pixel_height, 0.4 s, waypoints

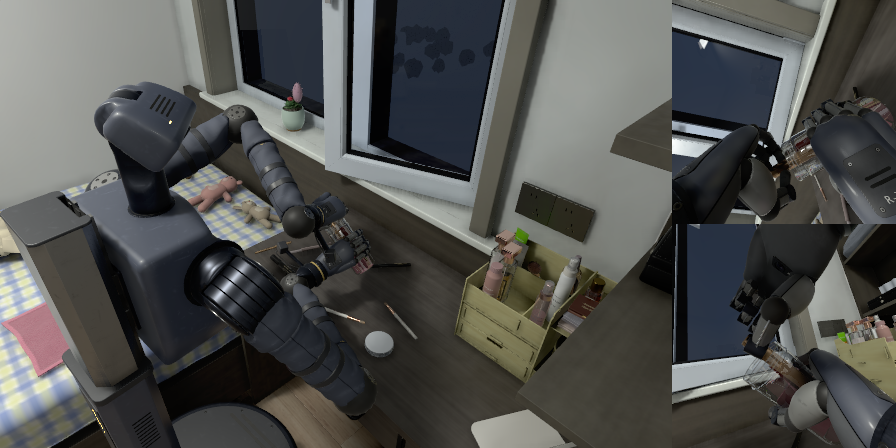R 41 749 991, 40 28 87, 74 -67 -12, 36, tips 15 21 125, 20 81 127, 4 64 126, -13 76 121, -28 83 109. L -18 688 992, -14 73 66, -80 32 -51, 4, tips 18 -33 106, 18 -59 108, 7 -45 63, -10 -43 56, -22 -41 51. Base. Camera 880, 0 57 82, 100 0 0

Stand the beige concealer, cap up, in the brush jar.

R350239131500500500485t499532492i501490500m501490497r500503501l501493501 L329220192500500500505t500504500i500497500m500500500r500500500l501500500 B500500500
